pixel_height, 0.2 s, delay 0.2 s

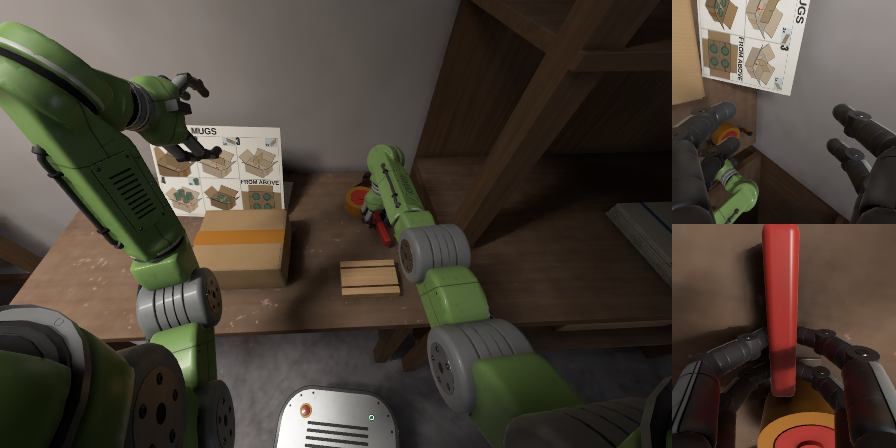R 138 678 542, 4 100 1, -96 4 -26, 15, tips 19 -16 146, 18 15 146, -18 15 145, -18 -16 146. L -254 267 447, 7 62 78, -12 -77 62, 86, tips 19 51 146, 18 -51 147, -18 -51 146, -18 51 146. Base. Head 5 52. Camera 707, 0 79 61, 100 0 0

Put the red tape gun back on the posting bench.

R376220026499500499504t500497500i500501500m500501500r500498501 L199122439500500500501i500500500m500500500r500500500 B500500500 E500500
